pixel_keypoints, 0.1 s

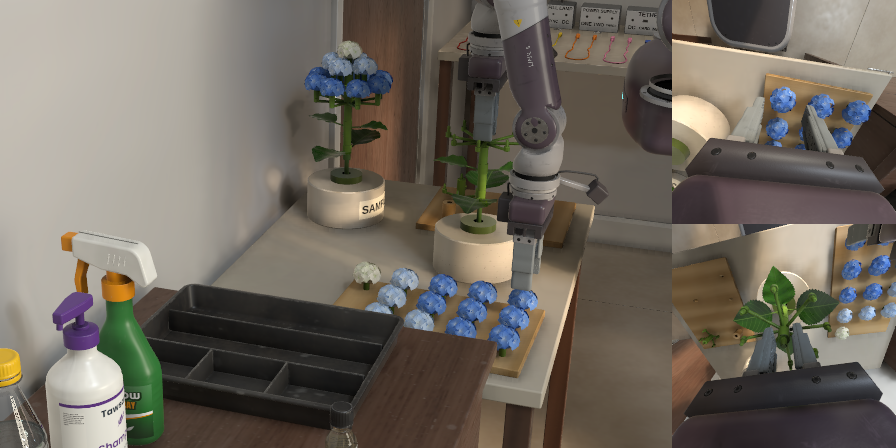R 233 -147 1712, -2 93 37, -30 35 -89, 26. L 274 70 1580, -2 93 37, -34 34 -88, 54. Base. Camera 1446, 2 -93 -37

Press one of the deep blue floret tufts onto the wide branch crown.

R652234498649341498644352498 L695455500 B500500500
